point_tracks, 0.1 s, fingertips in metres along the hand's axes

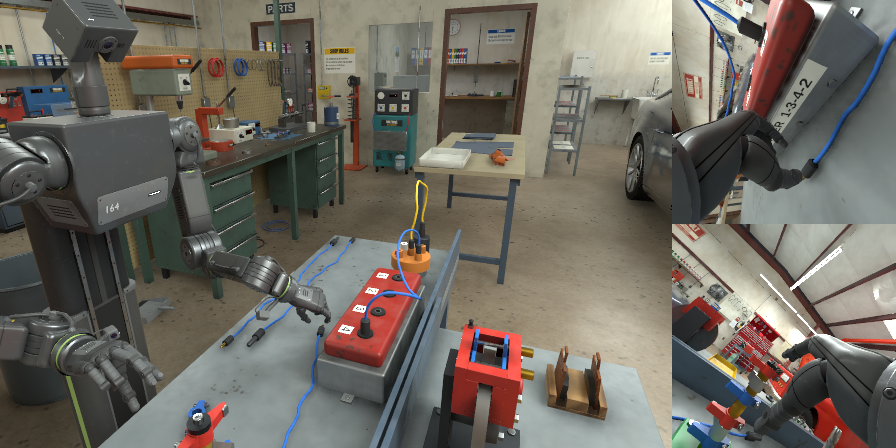R -278 241 608, 70 70 -14, 53 -64 -55, 81, tips 13 -11 103, 20 85 106, 5 90 105, -8 34 56, -18 32 50. L -47 238 1046, 16 67 72, -98 4 18, 21, tips 12 -16 105, 13 -62 105, 5 -37 63, -8 -34 56, -19 -33 50. Base. Camera 647, -2 -94 -35
0: (89.7, 329.3, 0.624)
1: (132.6, 404.5, 0.635)
2: (152.2, 374.6, 0.580)
3 thumb: (0.013, -0.011, 0.103)
4 index: (0.020, 0.085, 0.106)
5 middle: (0.005, 0.090, 0.105)
6 ring: (-0.008, 0.034, 0.056)
7 little: (-0.018, 0.032, 0.050)
10: (306.1, 292.0, 0.960)
11: (308.2, 318.9, 1.050)
12: (324.2, 319.0, 1.043)
13 thumb: (0.012, -0.016, 0.105)
14 index: (0.013, -0.062, 0.105)
15 middle: (0.005, -0.037, 0.063)
16 ring: (-0.008, -0.034, 0.056)
17 little: (-0.019, -0.033, 0.050)
base: (0.000, 0.000, 0.000)

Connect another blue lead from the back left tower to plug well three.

0: (89.8, 329.2, 0.624)
1: (132.7, 404.3, 0.635)
2: (152.3, 374.4, 0.580)
4 index: (0.020, 0.089, 0.104)
5 middle: (0.006, 0.089, 0.105)
6 ring: (-0.008, 0.034, 0.055)
10: (308.6, 295.5, 0.959)
11: (309.1, 320.7, 1.052)
12: (325.3, 321.1, 1.045)
13 thumb: (0.012, -0.016, 0.104)
14 index: (0.013, -0.063, 0.105)
15 middle: (0.005, -0.037, 0.062)
17 little: (-0.018, -0.033, 0.051)
